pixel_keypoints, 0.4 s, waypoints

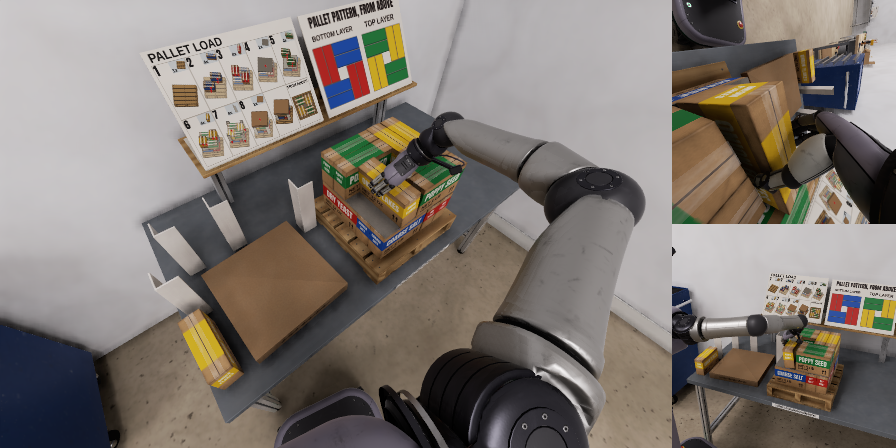R 136 -104 709, -17 13 98, -77 61 -21, 63, tips 13 0 104, 17 76 105, 4 75 105, -11 75 102. Base. Head -23 53. Camera 789, 0 -60 -80

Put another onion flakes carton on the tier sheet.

R560416426555422442527456436t499493500i500507500m500507500r500507500 B500500500
